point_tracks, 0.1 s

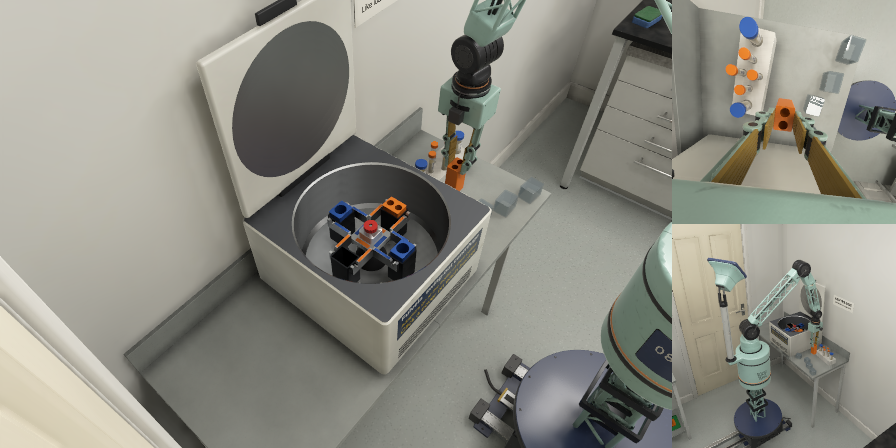R 331 -170 1402, 6 64 77, 75 48 -45, 36. Base. Camera 1167, -6 -64 -77
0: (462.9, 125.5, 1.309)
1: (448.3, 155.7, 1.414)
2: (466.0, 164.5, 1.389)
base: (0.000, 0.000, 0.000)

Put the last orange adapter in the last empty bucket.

0: (461.9, 109.5, 1.264)
1: (449.4, 142.4, 1.367)
2: (463.2, 150.8, 1.344)
